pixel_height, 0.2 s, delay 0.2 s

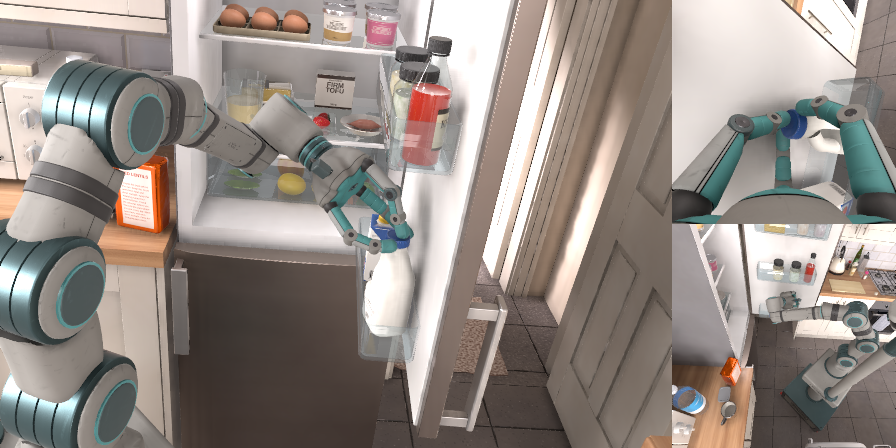R 152 481 853, 75 41 -52, -34 91 23, 21, tips 0 -1 175, 26 13 177, -28 14 177. Camera 723, 5 49 87, 100 -10 0

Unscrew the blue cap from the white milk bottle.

R400231242501460500485t500517488i469487481m530487482
